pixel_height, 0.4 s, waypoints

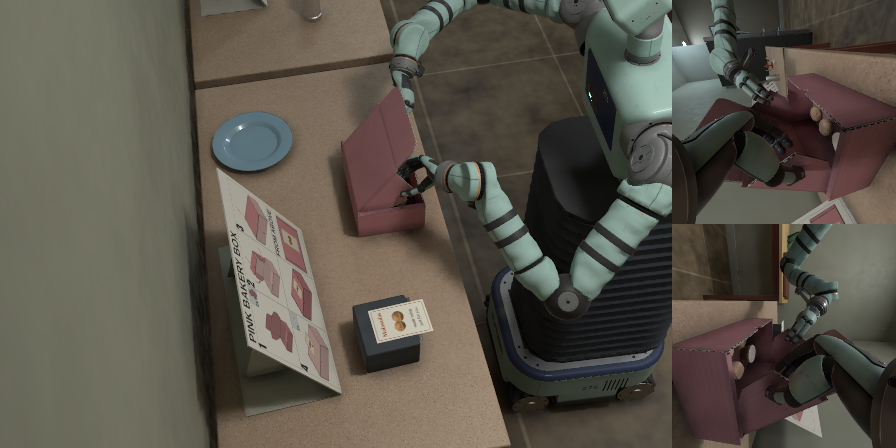R 44 1361 1336, -58 69 -43, 38 -23 -89, 22, tips 13 21 104, 18 56 106, 4 55 105. L 70 1362 1154, -77 63 -2, 12 11 -99, 27, tips 12 -16 105, 18 -55 105, 3 -56 105. Base. Camera 1496, -4 79 61, 100 6 0

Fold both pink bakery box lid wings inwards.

R407110148499494496498t500501500i500500500m500499500 L426179147500498496496t500496500i500499500m500500500 B500500500
